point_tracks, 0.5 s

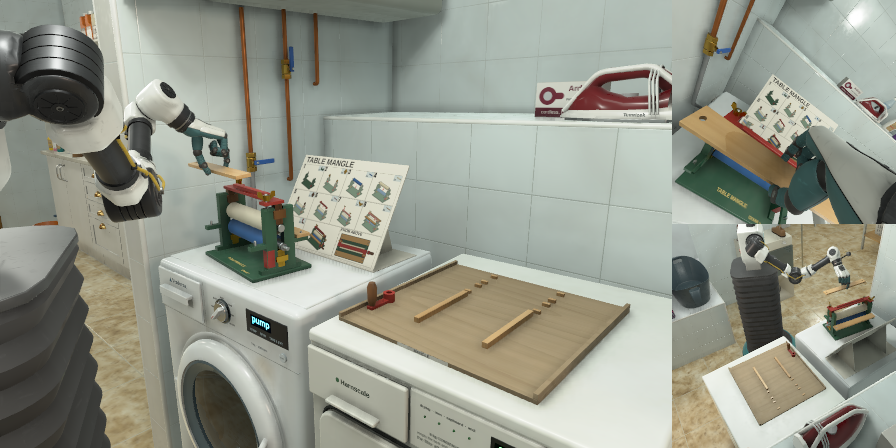R -309 -148 1271, 16 92 36, 77 -34 53, 21, tips 15 21 124, 15 71 125, 6 45 63, -10 42 56, -22 42 51. Base. Camera 1306, -2 -97 -26
0: (204.0, 119.9, 1.228)
1: (208.6, 168.3, 1.260)
2: (223.0, 163.8, 1.282)
3: (0.015, 0.021, 0.124)
4: (0.015, 0.071, 0.125)
5: (0.006, 0.045, 0.063)
6: (-0.010, 0.042, 0.056)
7: (-0.022, 0.042, 0.051)
base: (0.000, 0.000, 0.000)

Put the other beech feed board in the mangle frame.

0: (210.8, 145.6, 1.247)
1: (217.8, 191.7, 1.282)
2: (226.7, 188.7, 1.296)
3: (0.017, 0.040, 0.120)
4: (0.017, 0.054, 0.121)
